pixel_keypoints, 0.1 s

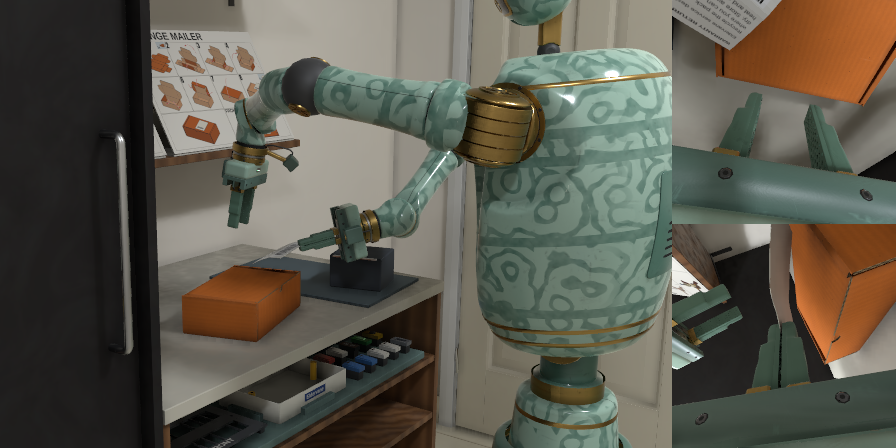R -64 42 1751, -94 26 -24, 21 96 20, 0. L -193 -9 1710, -18 96 23, -30 17 -94, 40. Base. Camera 544, 1 -98 -21

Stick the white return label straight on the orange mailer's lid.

R512503508460523498463537498 L412404500 B500500500
